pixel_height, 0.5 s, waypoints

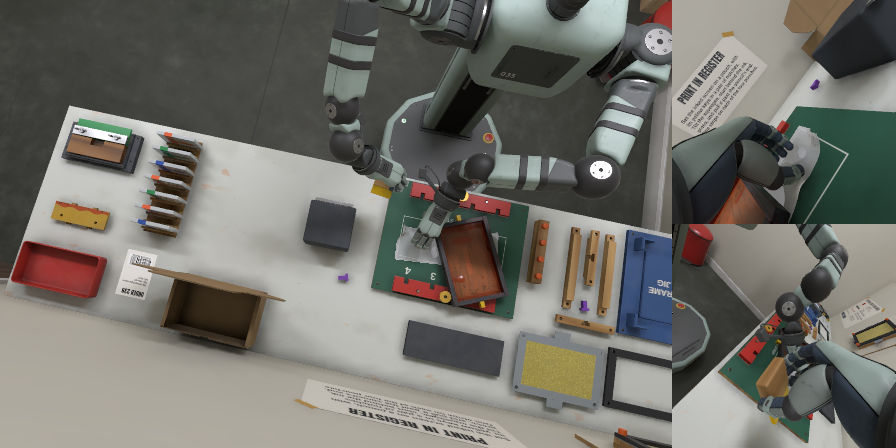R 128 942 266, 4 100 -1, 95 -4 -30, 44, tips 13 11 104, 17 67 105, 3 67 106, -10 58 101. L 223 1067 143, -18 93 -32, 43 37 82, 22, tips 13 -22 104, 17 -57 106, 3 -57 105, -10 -58 102. Base. Camera 1097, 1 99 16, 100 -1 0

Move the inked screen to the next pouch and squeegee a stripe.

R386177155500500500485t502531492i500481496m500487497r500500500 L421233030500508500501t499502500i501500500m500500500r500500500
